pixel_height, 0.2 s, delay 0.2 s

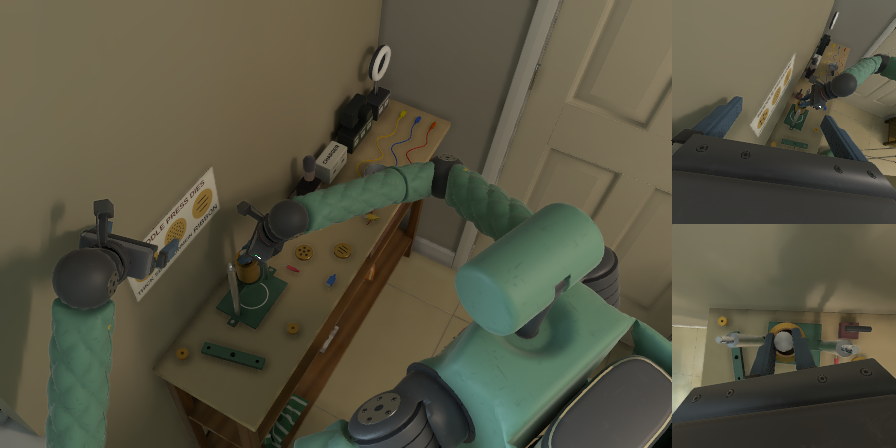R -176 1268 866, -53 84 13, 24 0 97, 23. L -311 906 651, 10 60 79, 97 11 -21, 110. Camera 1467, 3 80 60, 100 -3 0

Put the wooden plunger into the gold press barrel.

R245252197500500500489 L139236561500500500500
